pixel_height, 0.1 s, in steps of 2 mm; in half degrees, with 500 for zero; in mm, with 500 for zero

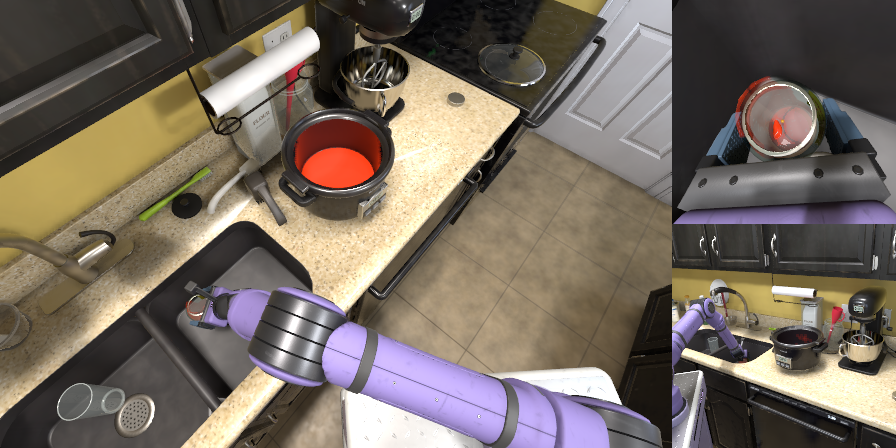R -376 907 224, -78 62 12, 16 0 99, 81. Camera 1708, 0 88 48, 100 0 0

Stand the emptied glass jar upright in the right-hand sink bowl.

R203307399500500500513
